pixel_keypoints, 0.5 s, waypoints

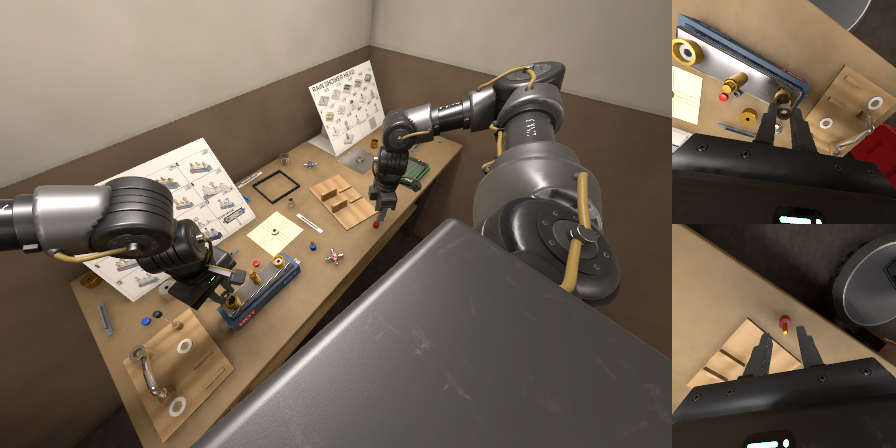R 145 -37 748, 0 61 79, 7 79 -61, 35. L -259 162 518, 0 61 79, -44 71 -55, 20. Base. Camera 643, 0 -61 -79

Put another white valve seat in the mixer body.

R545457546 L367576540387616539395600527 B500500499
